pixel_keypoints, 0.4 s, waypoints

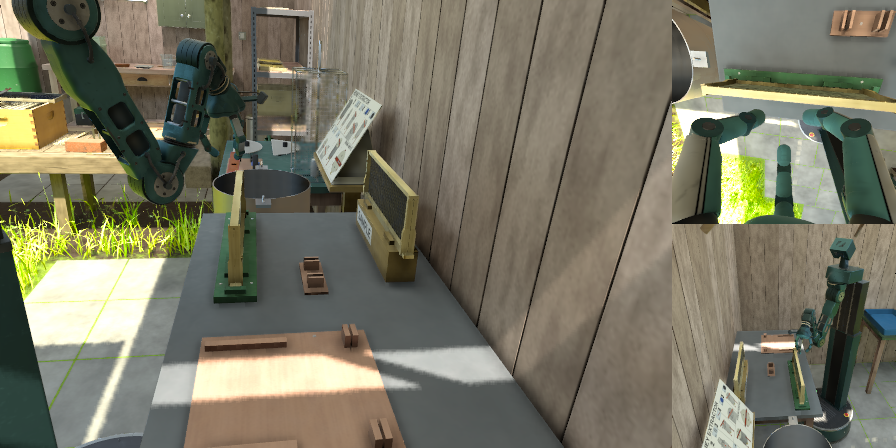R -258 -180 1138, 2 85 53, -31 51 -80, 51, tips 0 -34 152, 29 17 152, -29 17 152. Base. Camera 554, 5 -92 -38

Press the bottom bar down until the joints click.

done
